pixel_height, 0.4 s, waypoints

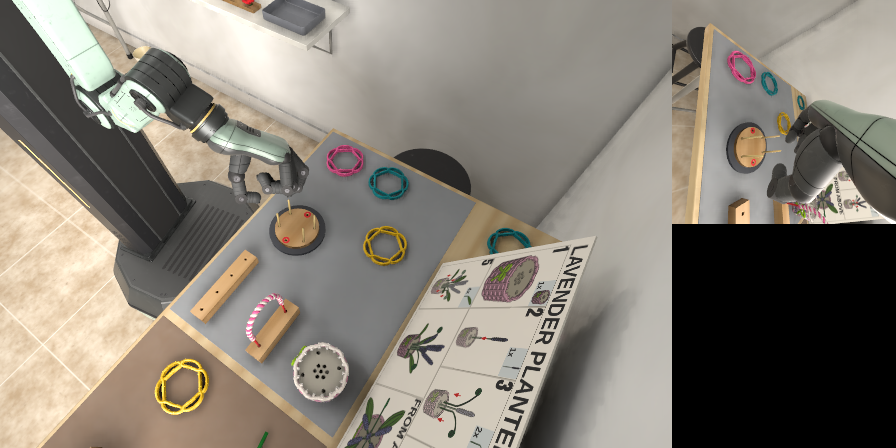R -126 587 397, 8 88 -46, 98 1 20, 25, tips 22 26 131, 22 86 131, 8 53 90, -13 48 79. Camera 700, -2 86 51, 100 2 0

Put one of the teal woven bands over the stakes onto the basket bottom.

R272197121500500500522t497486517i497517519m499500499r500500499
